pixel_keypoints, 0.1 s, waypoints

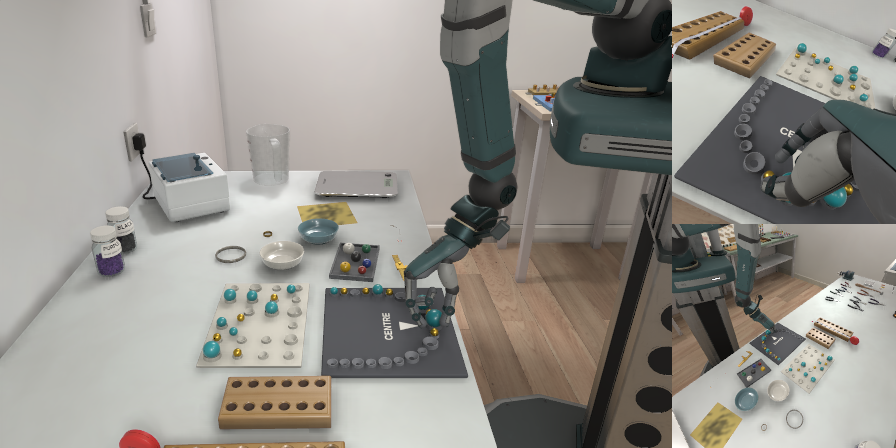R 159 156 883, 9 99 6, -99 8 11, 10, tips 15 29 125, 15 64 125, 6 44 74. Camera 570, -1 -90 -44

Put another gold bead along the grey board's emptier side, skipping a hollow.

R578517502595624501574626502t500500500i500500500m500500500
